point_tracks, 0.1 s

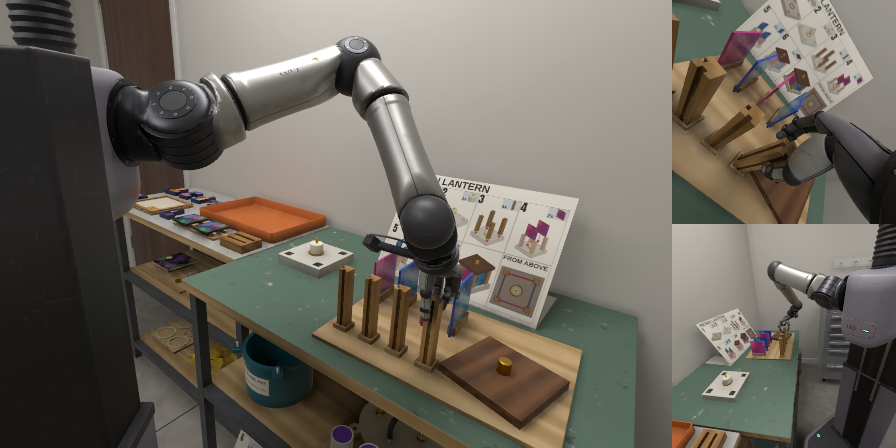R 162 141 618, -4 95 31, 63 -22 75, 36, tips 13 15 104, 19 64 105, 5 64 105, -9 34 56. Base. Camera 438, 4 -95 -31
0: (441.6, 240.0, 0.581)
1: (424.5, 313.7, 0.597)
2: (439.0, 300.7, 0.639)
3: (0.013, 0.015, 0.104)
4: (0.019, 0.064, 0.105)
5: (0.005, 0.064, 0.105)
6: (-0.009, 0.034, 0.056)
base: (0.000, 0.000, 0.000)

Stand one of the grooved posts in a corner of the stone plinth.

0: (441.6, 239.9, 0.581)
1: (426.1, 312.3, 0.601)
2: (437.6, 301.9, 0.635)
3: (0.014, 0.024, 0.105)
4: (0.019, 0.062, 0.106)
5: (0.004, 0.061, 0.106)
